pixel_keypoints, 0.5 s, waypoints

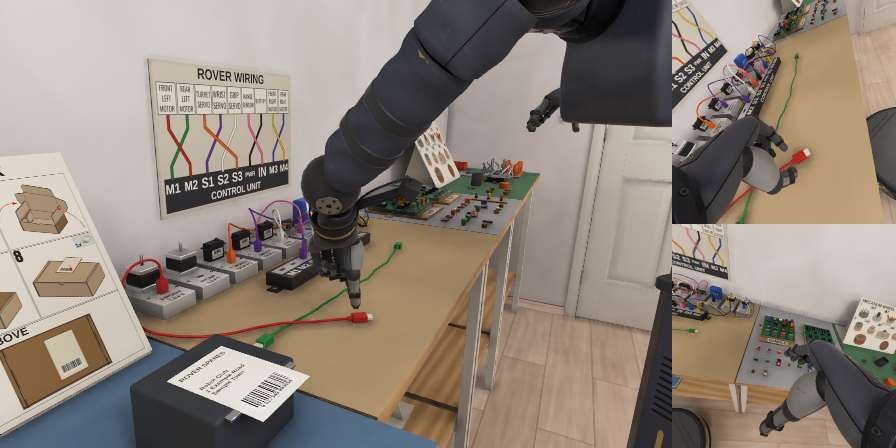R 585 -263 1217, -25 97 0, -72 -19 66, 96, tips 15 -12 123, 21 106 124, 4 106 125, -13 107 122, -28 104 102. L 26 108 699, 15 95 27, 11 26 -96, 16, tips 15 -25 124, 15 -69 126, 7 -44 74, -10 -40 66, -21 -39 59. Base. Camera 335, 2 -97 -25

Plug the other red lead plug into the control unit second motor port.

R725290500r500500500 L468542514520629519513613523t499500500i500500500m500500500r500500500l500500500 B500500500
